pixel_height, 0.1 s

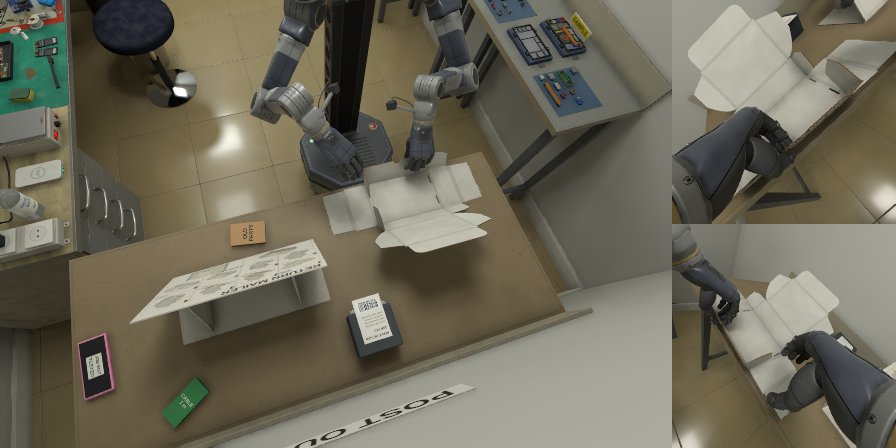R 59 838 500, 19 98 2, 75 -13 -65, 65, tips 15 9 125, 21 88 126, 4 89 126, -13 89 122, -27 82 110. L 264 933 560, -6 100 -5, -6 5 100, 4, tips 19 -37 123, 21 -57 126, 3 -54 124, -13 -51 122, -27 -51 108. Base. Camera 983, 3 94 35, 100 -3 0

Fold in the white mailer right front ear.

R346162145500500500480t500510500i500489500m500488500r500488500l500497499 L406161047483500495520t497512501i500486500m500486501r500485500l499485501 B500500500
